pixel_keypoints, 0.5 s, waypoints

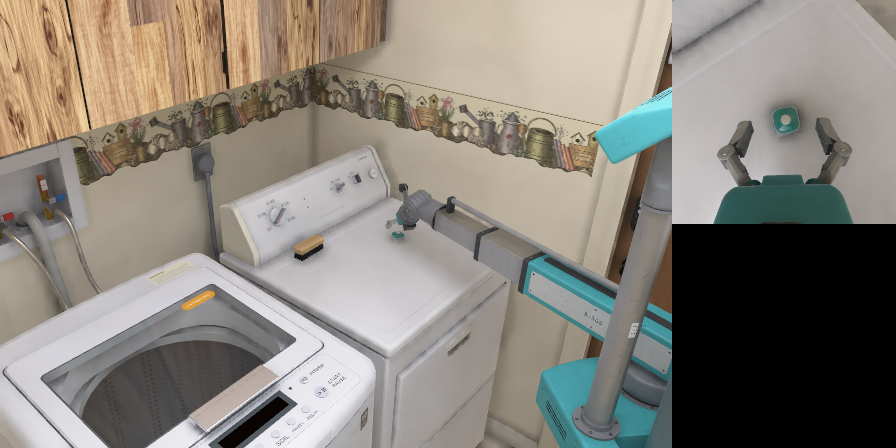R 204 3 2012, -19 32 93, 96 -12 24, 67. Camera 1935, 1 -88 -48

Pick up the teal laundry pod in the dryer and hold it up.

R570480521550516510571510512
